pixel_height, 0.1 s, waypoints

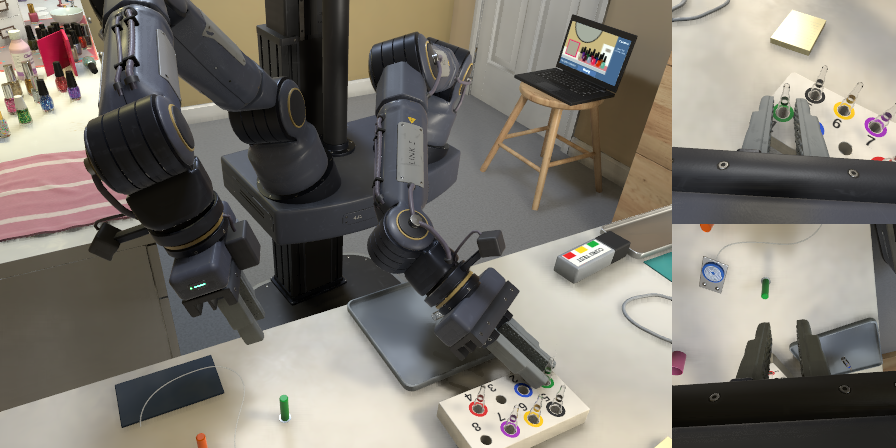R -86 425 430, 34 94 2, -8 0 100, 22. L 243 516 446, 72 46 -52, -59 0 -81, 18. Camera 558, 0 57 82, 100 -1 0

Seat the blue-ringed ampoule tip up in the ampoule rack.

R250321133 L524346062499500501500
